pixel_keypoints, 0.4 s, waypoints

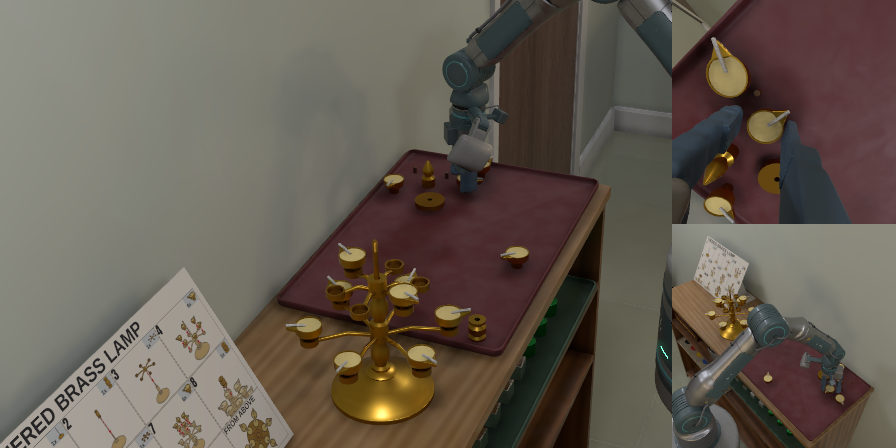R 259 -78 2202, 5 86 51, 17 50 -85, 51. Base. Camera 1961, -6 -86 -51

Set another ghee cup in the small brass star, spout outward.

R630360502625429502634455502 B500500500
